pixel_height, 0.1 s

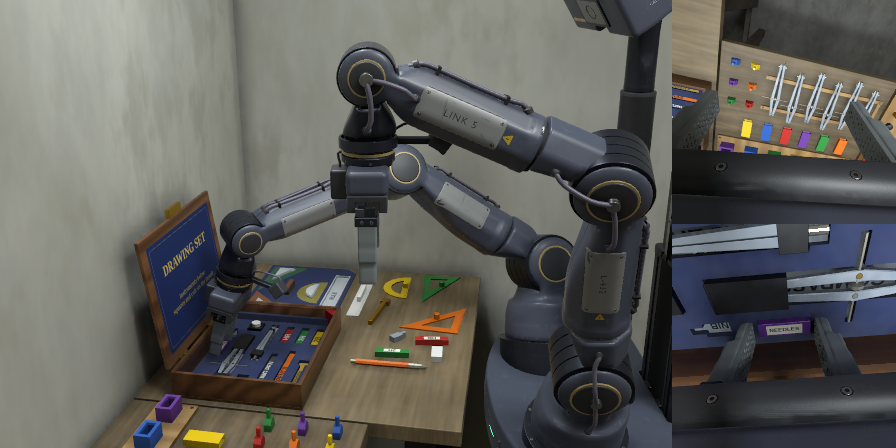R -230 669 1280, -25 97 6, -22 0 -98, 51. L 33 351 890, 0 100 0, -8 0 -100, 110. Base. Camera 695, -1 33 94, 100 3 0

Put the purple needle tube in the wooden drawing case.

R221341026500500500503 L369254345500500500500 B500500500
